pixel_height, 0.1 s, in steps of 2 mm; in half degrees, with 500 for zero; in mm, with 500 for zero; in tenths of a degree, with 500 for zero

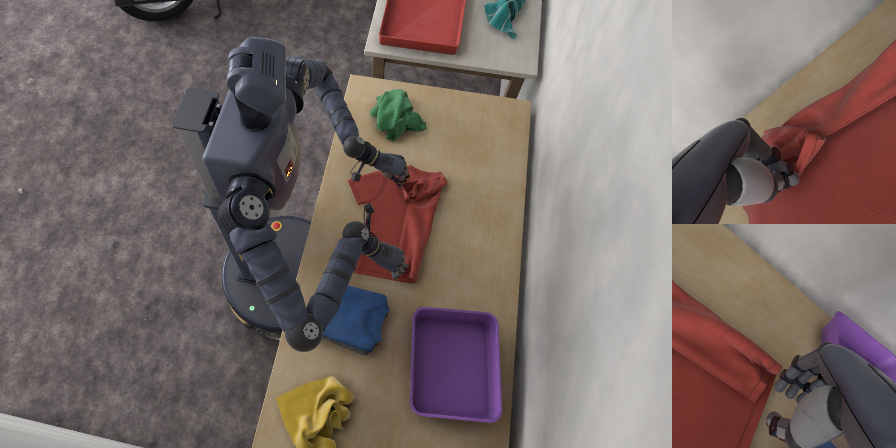R 128 1513 624, 0 100 0, 98 0 -22, 23, tips 15 29 123, 21 66 125, 4 67 125, -12 66 122, -27 68 110. L 182 1573 947, 33 94 -7, -92 34 21, 0, tips 12 -48 123, 21 -44 124, 2 -49 126, -12 -46 122, -28 -49 109. Base. Camera 2382, -2 89 45, 100 2 0

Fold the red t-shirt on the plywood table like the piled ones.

R393263430500501500492t501510498i500494499m500497500r500500500l500499500 L399182404t508467482i497517491m504512493l500500500 B500500500
